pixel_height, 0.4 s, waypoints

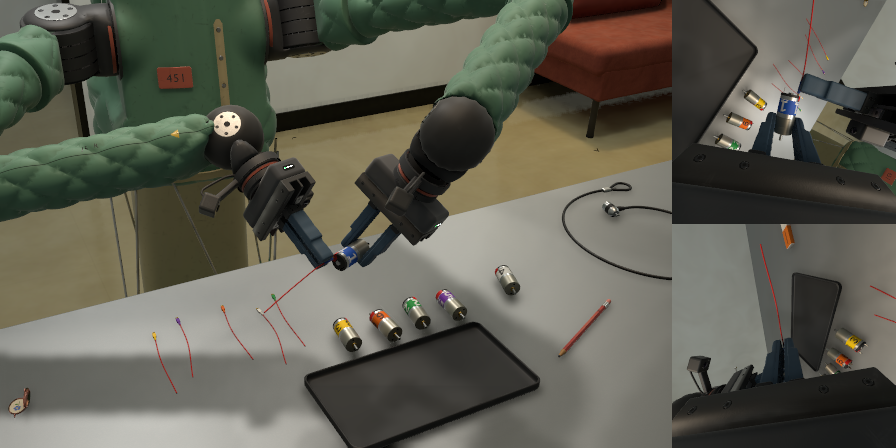R -16 540 872, 59 51 -62, -39 86 34, 4. L 37 546 901, -53 84 12, -66 -50 56, 24. Camera 700, 0 49 87, 100 -1 0

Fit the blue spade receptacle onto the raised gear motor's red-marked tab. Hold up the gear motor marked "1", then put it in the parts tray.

R317256160500499500497 L356248155499499501476
